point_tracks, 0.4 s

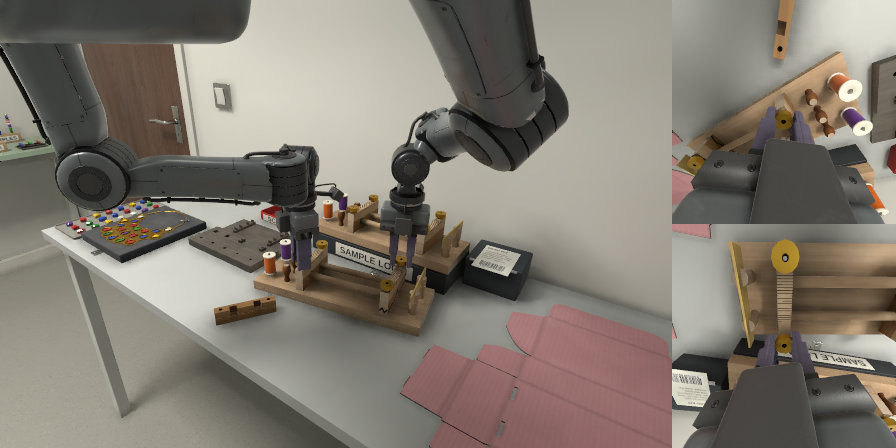R 140 75 817, -1 91 42, -97 -11 22, 23. L -73 77 810, -1 91 42, -39 -39 84, 25. Base. Camera 503, 1 -91 -42
0: (405.0, 206.0, 0.767)
1: (410.5, 259.3, 0.813)
2: (390.2, 256.8, 0.822)
10: (298.5, 206.7, 0.760)
11: (297.2, 254.3, 0.829)
12: (303.8, 264.1, 0.792)
base: (0.000, 0.000, 0.000)

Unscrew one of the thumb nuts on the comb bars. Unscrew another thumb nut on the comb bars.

0: (405.8, 206.1, 0.767)
1: (413.3, 257.9, 0.819)
2: (388.7, 258.3, 0.816)
10: (298.4, 206.7, 0.760)
11: (292.7, 253.8, 0.832)
12: (308.6, 264.9, 0.789)
